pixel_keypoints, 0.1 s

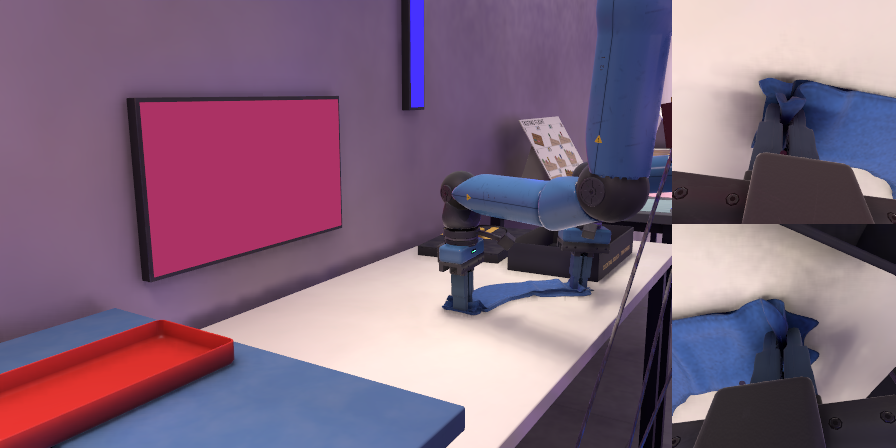R 517 126 1349, -4 98 19, 99 6 -9, 7. L 250 154 1245, 6 97 23, 63 -22 75, 9. Base. Camera 403, -3 -98 -18

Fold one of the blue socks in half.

R746507500735588500745588501 L624530500628614498622620502 B500500500
